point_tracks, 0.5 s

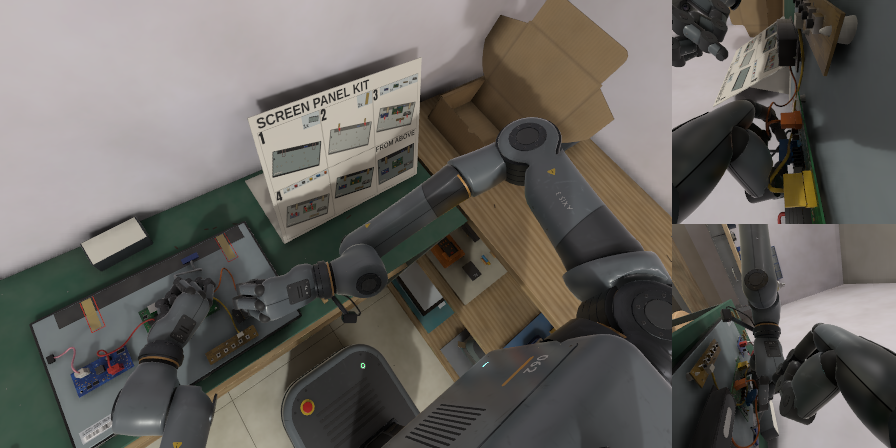R -166 135 598, -86 6 51, -49 23 -84, 0, tips 25 43 81, 23 47 124, 6 44 75, -13 40 67. L -305 126 658, -57 -42 71, -73 66 -19, 12, tips 12 -28 106, 26 -67 109, 6 -45 64, -14 -42 57. Base. Camera 733, 18 -42 -89
0: (295.7, 303.0, 0.536)
1: (245.9, 296.4, 0.606)
2: (237.8, 301.1, 0.589)
3: (0.025, 0.043, 0.081)
4: (0.023, 0.047, 0.124)
5: (0.006, 0.044, 0.075)
6: (-0.013, 0.040, 0.067)
10: (196.0, 326.3, 0.573)
11: (172.8, 293.0, 0.655)
12: (186.0, 281.8, 0.661)
13: (0.012, -0.028, 0.106)
14: (0.026, -0.067, 0.109)
15: (0.006, -0.045, 0.064)
16: (-0.014, -0.042, 0.057)
base: (0.000, 0.000, 0.000)

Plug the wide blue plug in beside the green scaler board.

0: (294.9, 302.9, 0.537)
1: (245.3, 296.3, 0.606)
2: (237.2, 301.0, 0.590)
3: (0.024, 0.043, 0.080)
4: (0.024, 0.048, 0.125)
5: (0.006, 0.043, 0.075)
10: (195.4, 329.7, 0.579)
11: (176.3, 294.1, 0.664)
12: (184.4, 287.0, 0.668)
13: (0.020, -0.047, 0.099)
14: (0.025, -0.048, 0.099)
16: (-0.013, -0.042, 0.057)
